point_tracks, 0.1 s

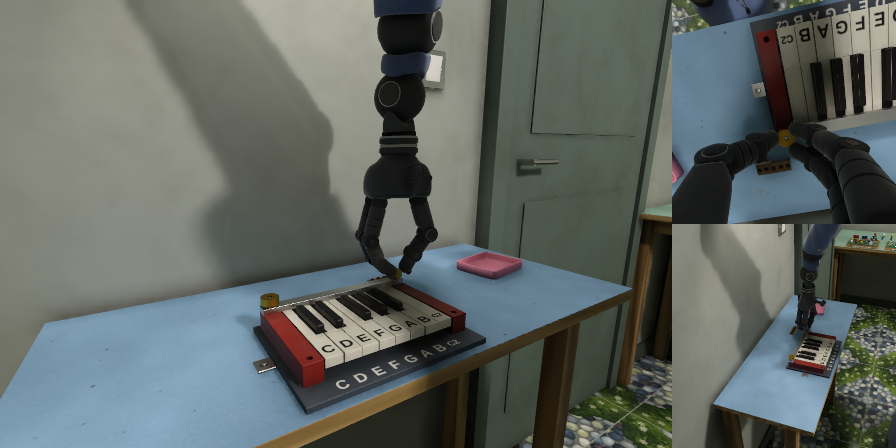R 101 65 577, 1 98 20, -97 6 -24, 11, tips 0 -18 176, 15 15 177, -15 17 178. Base. Camera 1047, -1 -98 -20
0: (396.6, 190.1, 0.553)
1: (403.6, 260.8, 0.581)
2: (386.3, 262.4, 0.573)
3: (0.000, -0.018, 0.176)
4: (0.015, 0.015, 0.177)
5: (-0.015, 0.017, 0.178)
base: (0.000, 0.000, 0.000)

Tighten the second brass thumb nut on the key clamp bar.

0: (396.5, 191.0, 0.552)
1: (401.3, 262.8, 0.574)
2: (389.0, 262.4, 0.578)
3: (0.000, -0.015, 0.175)
4: (0.015, 0.016, 0.177)
5: (-0.015, 0.012, 0.177)
